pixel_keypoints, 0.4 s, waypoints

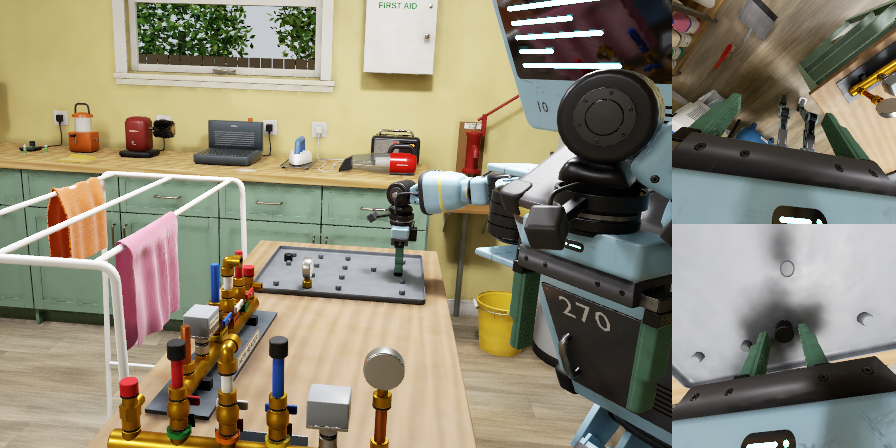R 177 117 1679, -3 97 24, 15 -24 96, 39. L 205 118 509, -3 97 25, -50 -23 83, 110. Base. Camera 556, 4 -97 -25

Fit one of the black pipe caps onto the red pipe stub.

R564506502 B500500500
